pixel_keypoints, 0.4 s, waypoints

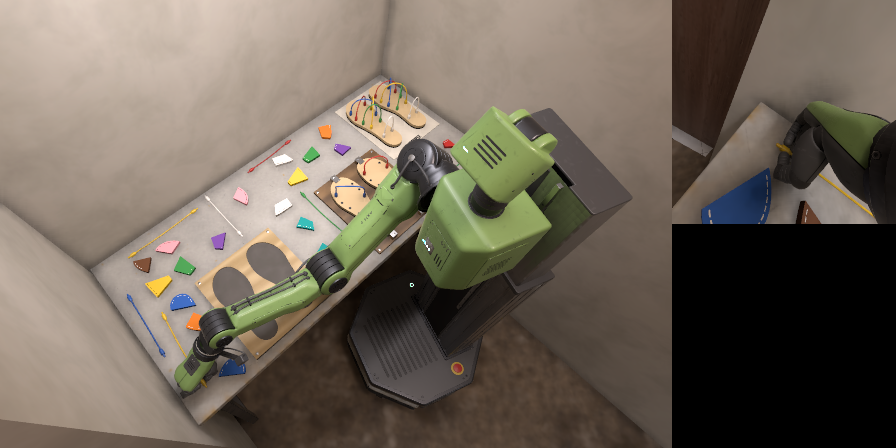R -332 397 1047, -3 50 87, -73 58 -36, 3, tips 17 33 106, 18 61 108, 6 43 74, -10 40 66. Base. Camera 1105, 1 -49 -87

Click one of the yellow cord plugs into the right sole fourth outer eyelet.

R354721503370730502365737504t500503500i500497500m500500500r500500500 B500500500
